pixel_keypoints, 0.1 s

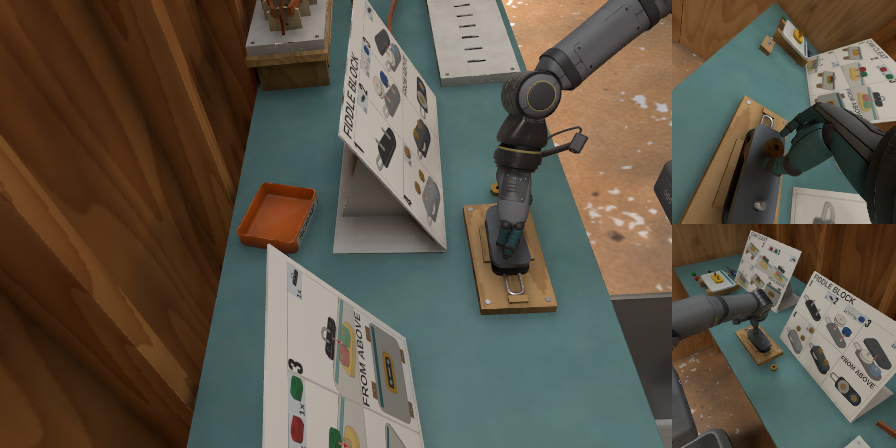R 265 24 805, 12 64 76, -35 74 -57, 25, tips 13 14 105, 13 65 106, 6 37 62. Base. Camera 724, -12 -64 -76

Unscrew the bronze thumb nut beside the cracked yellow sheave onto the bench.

R682438504681511494661530513t501500500m500500500 B500500500
